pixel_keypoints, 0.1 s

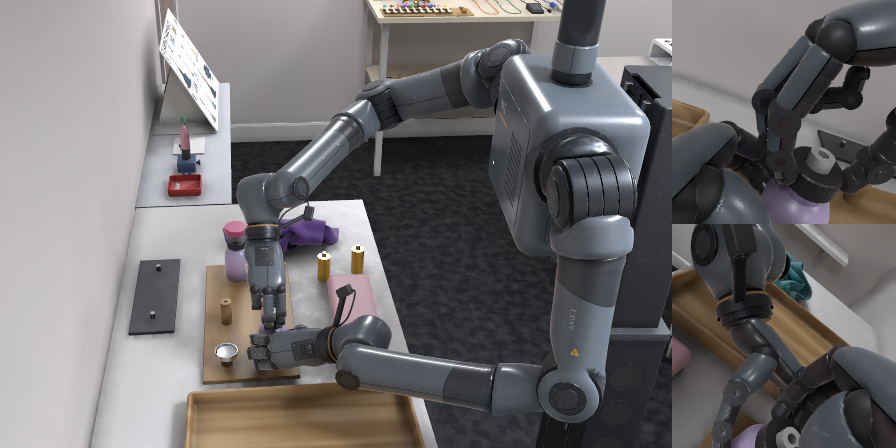R -114 164 1453, -2 85 53, 10 52 -85, 32, tips 16 22 123, 26 70 124, 6 72 125, -14 43 56. L -117 215 1478, -38 6 93, 90 -20 38, 48, tips 17 -14 123, 26 -78 124, 6 -80 124, -15 -76 121. Base. Camera 1002, 2 -86 -51

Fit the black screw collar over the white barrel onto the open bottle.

R436552500437622496437641505t503522494i499491498m500488496r500499501 L458677500450664498424674502t503464490i499519496m500510498r500500500 B500500500
